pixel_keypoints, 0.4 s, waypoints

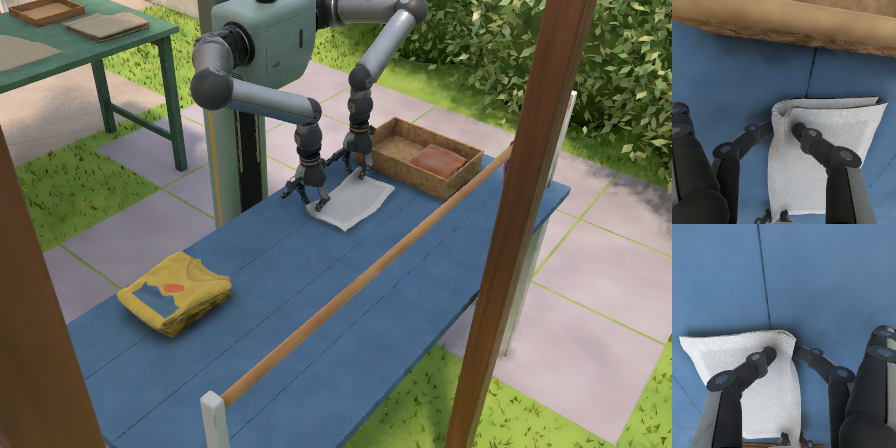R -66 -57 1875, 4 78 62, -80 -35 49, 17, tips 0 -18 145, 23 98 134, 0 17 147, -23 100 131. L 66 -163 2019, -3 83 56, 80 35 -48, 17, tips 0 18 145, 23 -101 131, 0 -17 147, -23 -100 131. Base. Camera 1908, 3 -79 -61

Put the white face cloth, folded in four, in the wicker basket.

R472418502480472501468464503t500496500i500504496m500503500r500502498 L518371503523424502511418504t500503500i500499499m500498500r500497498 B501500500
